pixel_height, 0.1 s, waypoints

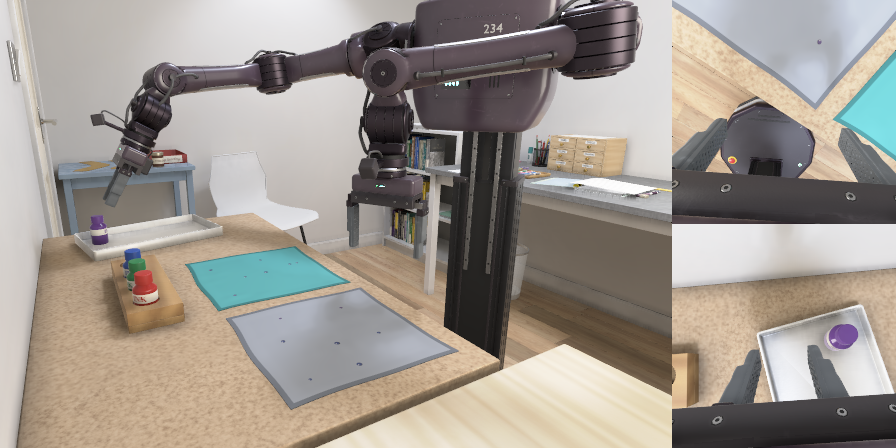R -490 210 970, -42 87 -25, -51 0 86, 45. L 85 243 749, 0 100 0, -86 0 50, 110. Base. Camera 335, 0 27 96, 100 0 0

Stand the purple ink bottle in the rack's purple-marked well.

R106192125499515500500 L384244092500500500500 B500499500
